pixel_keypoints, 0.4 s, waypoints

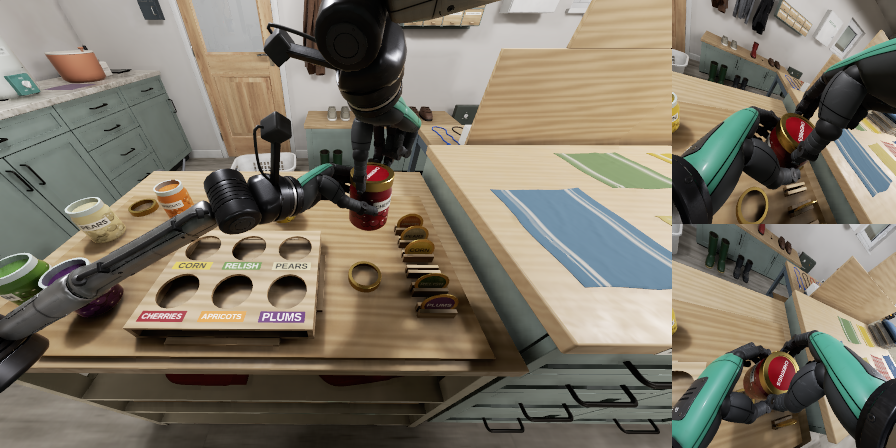R 59 -83 371, 1 75 67, 53 -57 63, 66, tips 14 6 124, 24 87 125, 7 87 125, -10 43 55, -22 42 51. L 57 -49 397, 92 30 27, 0 67 -75, 65, tips 14 -9 124, 21 -89 125, 4 -89 125, -13 -87 121, -28 -83 109. Base. Head 0 30. Camera 433, 0 -75 -67

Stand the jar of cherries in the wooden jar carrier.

R542301502514429559555419446t502517499i499495500m500494499r500500500l501499500 L467421498533476512529442485t505457488i499526497m500514498r501507499 B500500500
